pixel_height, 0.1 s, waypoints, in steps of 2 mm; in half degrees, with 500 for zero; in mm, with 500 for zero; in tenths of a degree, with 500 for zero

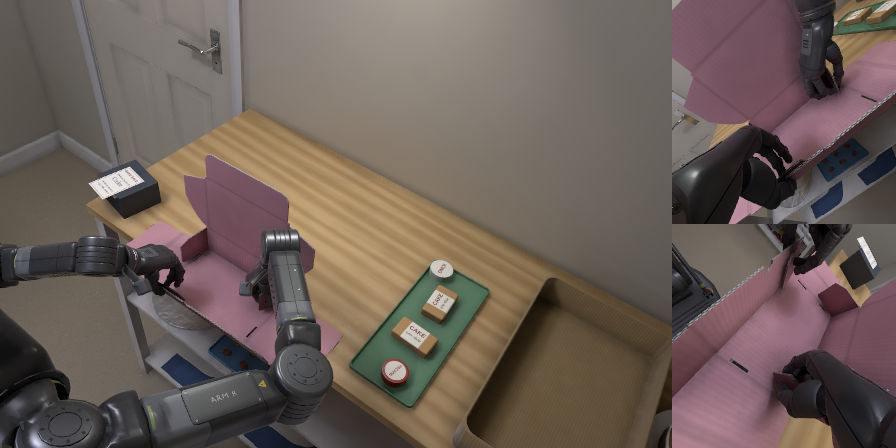R -48 1002 748, 38 92 -10, -74 36 56, 14, tips 22 57 116, 22 74 124, 3 97 122, -12 108 121, -28 103 103. L -283 972 757, 6 100 7, -62 9 -78, 13, tips 14 -29 124, 23 -64 125, 6 -50 125, -10 -42 58, -21 -41 53. Base. Camera 1893, 7 70 71, 100 -9 0

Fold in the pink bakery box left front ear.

R274309438493500496486t499509494i500494500m502502501r499499501l500501500 L168283462500502500501t500501500i500499500m501500500r500500500l500500500 B500501500
